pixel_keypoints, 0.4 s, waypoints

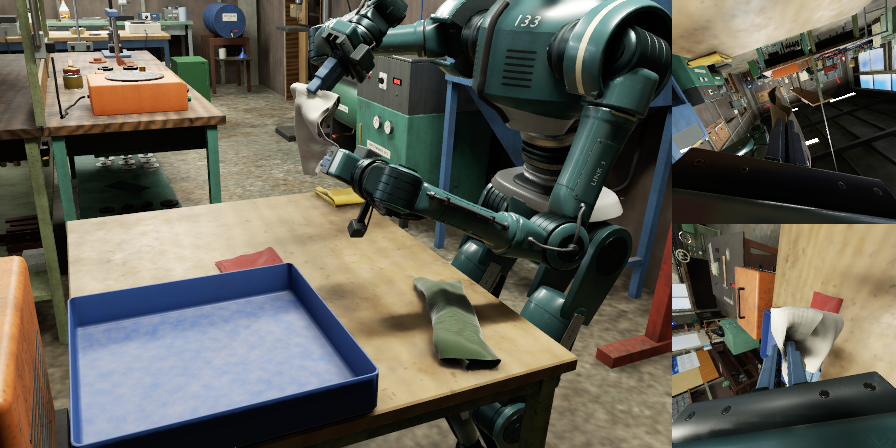R -35 -243 1106, -63 77 -13, 39 45 80, 9. L -10 -106 1084, -49 -26 83, -75 -35 -56, 2. Base. Camera 518, 2 -93 -37

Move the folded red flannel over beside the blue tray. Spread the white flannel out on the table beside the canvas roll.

R517230515477295512482307508 L535399477497381484505398484 B500500500
